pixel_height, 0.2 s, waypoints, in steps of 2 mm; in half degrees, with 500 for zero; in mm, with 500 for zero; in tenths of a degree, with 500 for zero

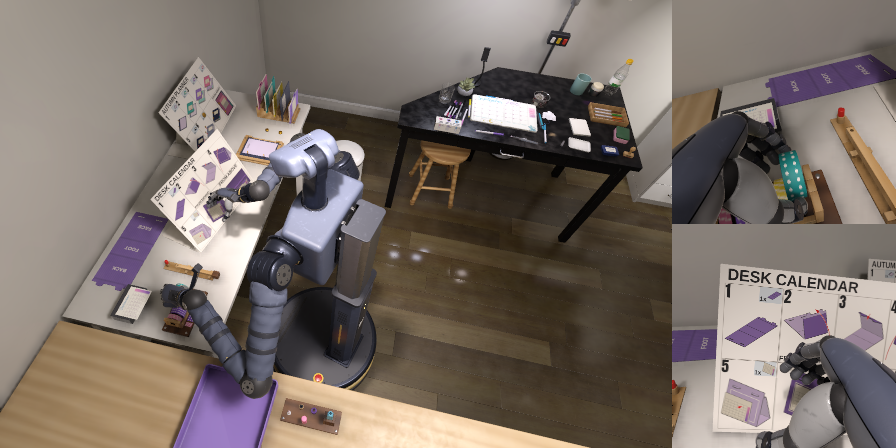R -397 1306 973, -47 83 -29, -72 -18 67, 68, tips 15 5 125, 21 88 126, 4 88 125, -13 89 121, -27 90 109. L -492 1385 677, -2 89 46, 99 8 -10, 46, tips 15 -15 125, 21 -77 126, 4 -75 126, -12 -70 122, -28 -72 109. Base. Camera 2264, 4 81 58, 100 -4 0

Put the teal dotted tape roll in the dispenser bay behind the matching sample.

R216211479500500500501t500500500i500500500m500500500r500500500l500500500 L181290437502500500497t500498500i500502500m500500500l500500500 B500500500
